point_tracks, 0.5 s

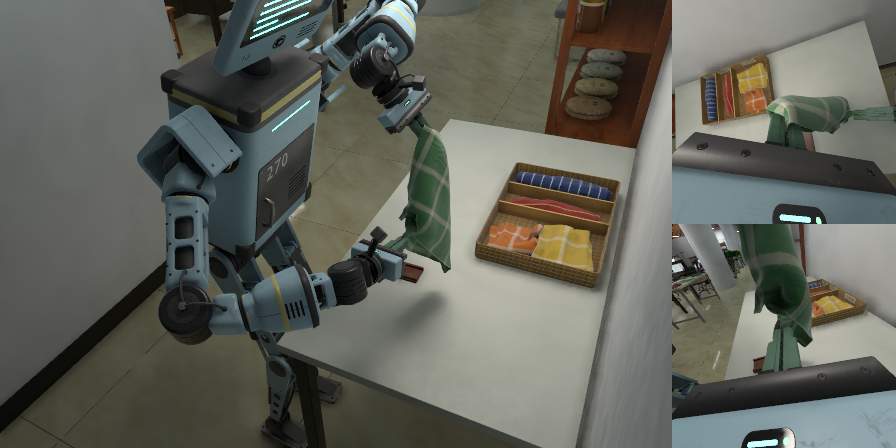R 147 42 1225, 60 -35 72, 80 28 -53, 2. L 211 -182 1205, 66 69 31, -66 72 -21, 2. Base. Camera 1825, -7 -80 -60
0: (371.3, 263.4, 1.138)
1: (396.5, 240.5, 1.231)
2: (404.9, 243.4, 1.219)
10: (396.9, 98.8, 1.169)
11: (427.7, 143.7, 1.203)
12: (433.9, 136.8, 1.207)
base: (0.000, 0.000, 0.000)

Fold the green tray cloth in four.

0: (356.0, 264.2, 1.081)
1: (383.4, 251.6, 1.182)
2: (391.4, 254.2, 1.171)
10: (388.0, 109.6, 1.193)
11: (416.6, 156.1, 1.215)
12: (423.8, 150.5, 1.214)
